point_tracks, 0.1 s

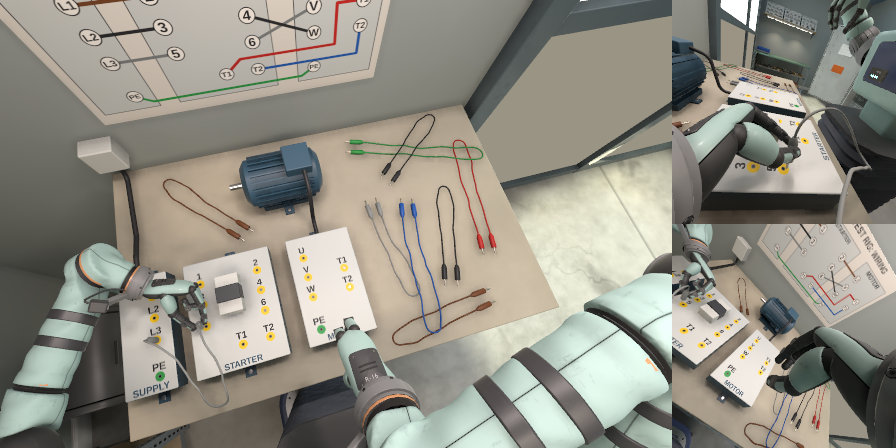R 17 180 452, -7 33 94, -26 -92 30, 19, tips 13 24 104, 18 55 105, 3 55 105. L -269 191 633, 42 88 23, -86 47 -22, 2, tips 15 -29 104, 13 -48 106, 6 -38 52. Base. Camera 781, 6 -33 -94
0: (359.2, 356.8, 0.339)
1: (351.3, 366.6, 0.446)
2: (343.7, 337.5, 0.458)
3: (0.013, 0.024, 0.104)
4: (0.018, 0.055, 0.105)
5: (0.003, 0.055, 0.105)
10: (163.9, 268.7, 0.606)
11: (191.7, 323.8, 0.631)
12: (202.3, 317.9, 0.636)
13: (0.015, -0.029, 0.104)
14: (0.013, -0.048, 0.106)
15: (0.006, -0.038, 0.052)
base: (0.000, 0.000, 0.000)

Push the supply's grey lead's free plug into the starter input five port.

0: (359.3, 356.9, 0.339)
1: (351.4, 366.9, 0.446)
2: (343.6, 337.4, 0.458)
3: (0.013, 0.023, 0.105)
4: (0.018, 0.055, 0.106)
5: (0.004, 0.056, 0.105)
10: (162.2, 270.1, 0.604)
11: (192.4, 323.7, 0.632)
12: (201.9, 318.2, 0.636)
13: (0.016, -0.042, 0.100)
14: (0.015, -0.036, 0.100)
15: (0.006, -0.038, 0.053)
